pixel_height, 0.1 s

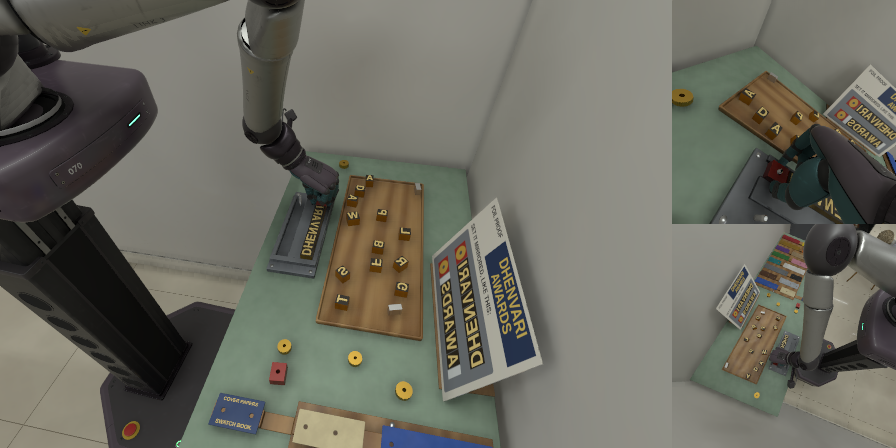R -26 572 608, 0 100 3, 99 0 -16, 13, tips 15 26 125, 15 63 126, 6 45 65, -10 42 58, -22 41 52. Base. Camera 610, 1 73 68, 100 -1 0

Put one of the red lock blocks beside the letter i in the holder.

R322198041500500500501t500500499i499502499m500500500r500499501l501499501 B500500500
